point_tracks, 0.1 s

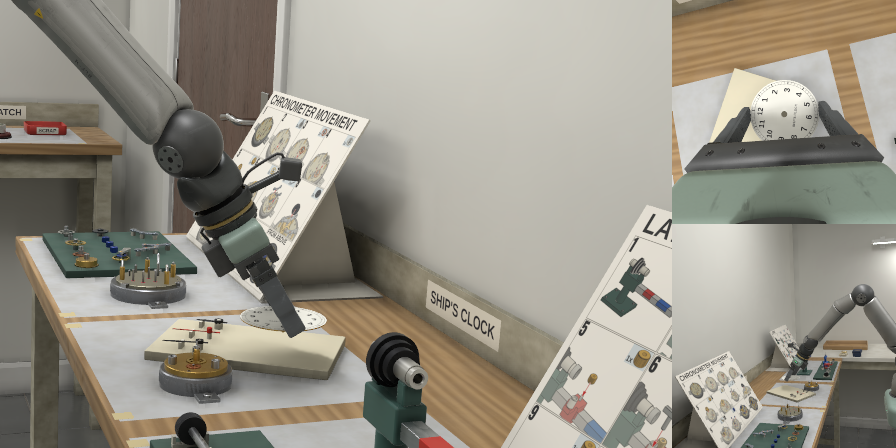R -60 100 1295, 46 84 30, 23 21 -95, 97. Camera 431, 6 -98 -20
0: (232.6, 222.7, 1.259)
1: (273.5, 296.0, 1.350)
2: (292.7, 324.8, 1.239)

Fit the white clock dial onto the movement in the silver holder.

0: (221.6, 222.2, 1.262)
1: (279.0, 301.7, 1.330)
2: (265.3, 327.5, 1.226)
